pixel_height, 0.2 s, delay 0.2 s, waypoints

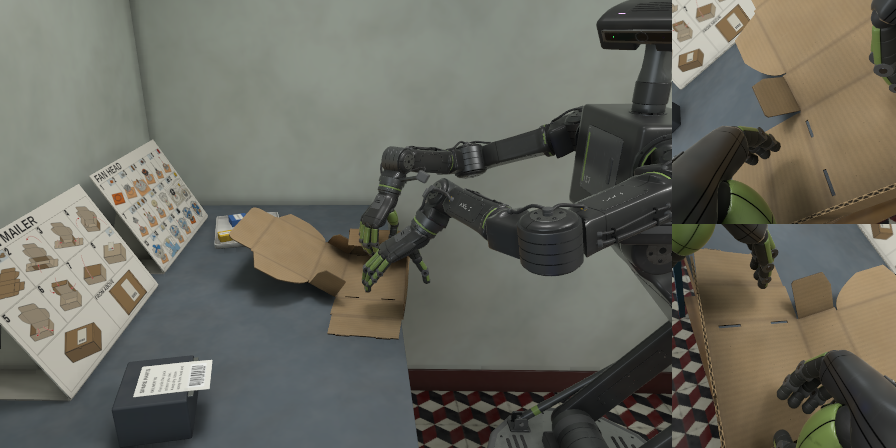R 122 536 1209, 24 97 3, -78 21 -59, 29, tips 9 35 118, 21 79 125, 4 79 126, -13 80 122, -28 82 109. L 126 540 1033, 5 100 1, 100 -5 1, 96, tips 15 18 120, 21 -111 121, 4 -113 122, -13 -113 119, -28 -110 98. Base. Camera 605, -1 36 93, 100 2 0

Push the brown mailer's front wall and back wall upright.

R386251055499499502514t503483505i500501500m500500500r500500500l500500500 L395281063499500500500t500500500i500500500m500500500r500500500l500499500 B500500500
